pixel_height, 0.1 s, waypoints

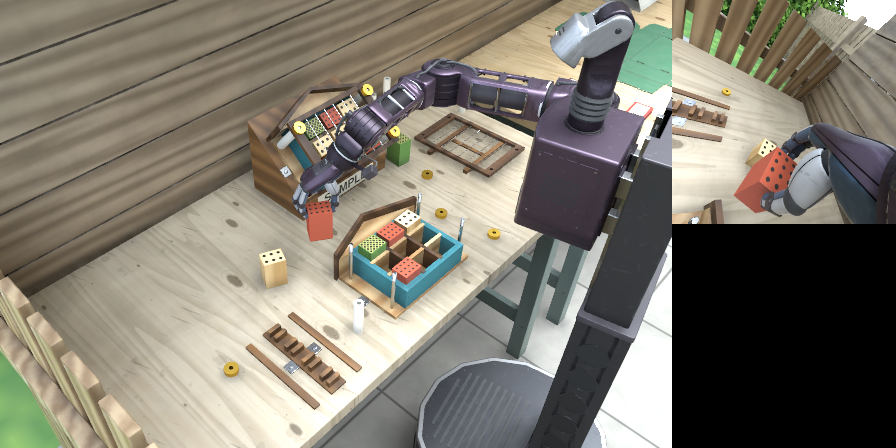R -40 885 1011, 0 100 0, -98 0 -21, 44, tips 12 10 105, 19 66 106, 5 66 105, -8 35 48, -18 34 44. Base. Camera 1076, 0 67 74, 100 0 0

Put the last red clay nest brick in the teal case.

R317209192501501500485t501518497i499490499m500490498r500500500l500500500 B508437518
